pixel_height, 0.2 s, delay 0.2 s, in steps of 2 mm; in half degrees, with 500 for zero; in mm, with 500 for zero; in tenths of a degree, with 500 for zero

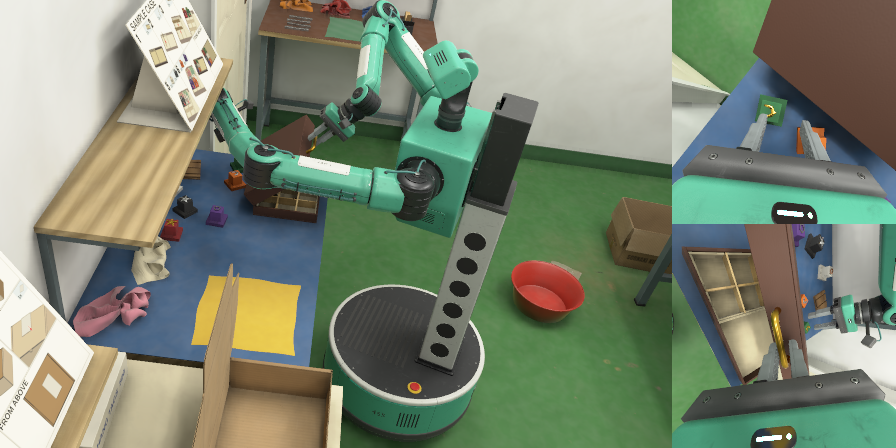R 63 1028 1760, -67 75 4, -74 -67 4, 16. L -175 1147 1823, 32 93 16, 44 1 -90, 49. Base. Camera 2007, 8 61 79, 99 -13 0

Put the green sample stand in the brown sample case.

R314138489500500500499 L239148429499502501500 B500500500
